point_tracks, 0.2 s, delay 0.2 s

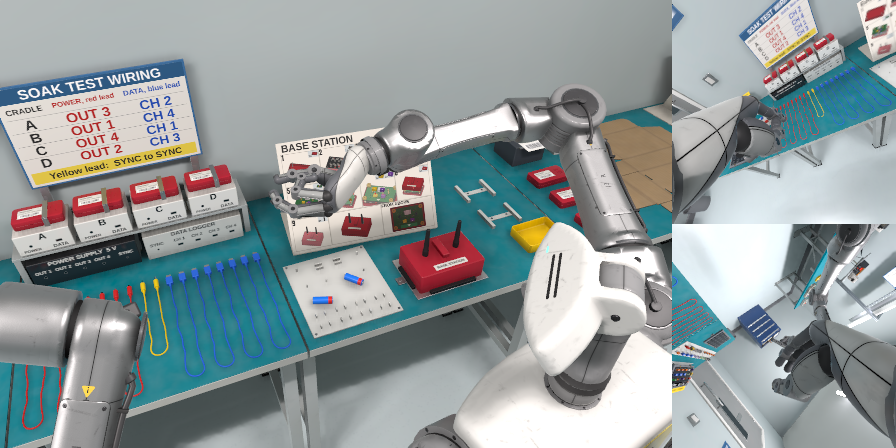R -92 -58 882, -99 -6 12, -12 86 -50, 19, tips 16 33 134, 26 68 135, 6 68 135, -11 44 72. L -337 189 727, 2 76 65, 54 54 -65, 0, tips 27 -85 103, 30 -114 134, 6 -44 70, -11 -41 63. Base. Camera 998, -1 -76 -65
0: (351.6, 192.2, 0.868)
1: (281.5, 178.5, 0.892)
2: (277.6, 197.8, 0.873)
3: (0.016, 0.033, 0.134)
4: (0.026, 0.068, 0.135)
5: (0.006, 0.068, 0.135)
6: (-0.011, 0.044, 0.072)
10: (56.6, 303.2, 0.649)
11: (89.5, 367.1, 0.720)
12: (86.0, 356.7, 0.733)
13: (0.027, -0.085, 0.103)
14: (0.030, -0.114, 0.134)
15: (0.006, -0.044, 0.070)
16: (-0.011, -0.041, 0.063)
base: (0.000, 0.000, 0.000)

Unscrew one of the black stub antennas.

0: (340.8, 142.3, 0.928)
1: (308.0, 158.2, 1.031)
2: (291.7, 155.3, 1.006)
3: (0.015, 0.033, 0.134)
10: (56.6, 303.0, 0.650)
11: (89.5, 366.9, 0.720)
12: (86.0, 356.5, 0.733)
14: (0.031, -0.119, 0.132)
15: (0.006, -0.043, 0.070)
16: (-0.010, -0.040, 0.064)
